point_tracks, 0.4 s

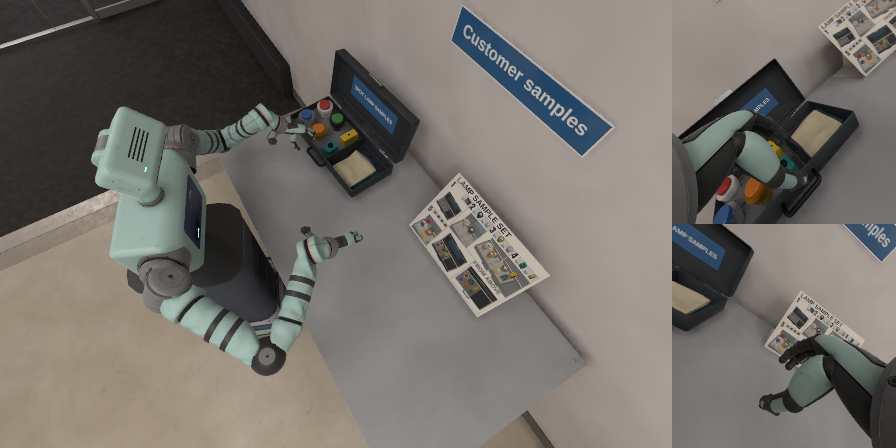R 36 60 1087, 12 19 98, 92 -39 -3, 50, tips 13 8 104, 18 70 105, 3 70 105. L -117 -305 1265, 27 53 80, -91 41 3, 49, tips 12 -9 105, 18 -70 105, 3 -70 105. Base. Camera 1207, -2 -44 -90
0: (342.3, 235.7, 0.970)
1: (336.1, 245.1, 1.089)
2: (355.4, 236.9, 1.086)
3: (0.013, 0.008, 0.104)
4: (0.018, 0.070, 0.105)
5: (0.003, 0.070, 0.105)
10: (293.1, 119.4, 1.169)
11: (296.4, 147.5, 1.266)
12: (312.7, 140.0, 1.264)
13: (0.012, -0.009, 0.105)
14: (0.018, -0.070, 0.105)
15: (0.003, -0.070, 0.105)
base: (0.000, 0.000, 0.000)

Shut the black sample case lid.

0: (342.6, 235.6, 0.971)
1: (336.3, 245.1, 1.089)
2: (355.7, 236.9, 1.087)
3: (0.013, 0.009, 0.104)
10: (286.3, 115.0, 1.178)
11: (290.5, 143.2, 1.276)
12: (306.4, 134.9, 1.276)
13: (0.012, -0.008, 0.105)
base: (0.000, 0.002, -0.064)
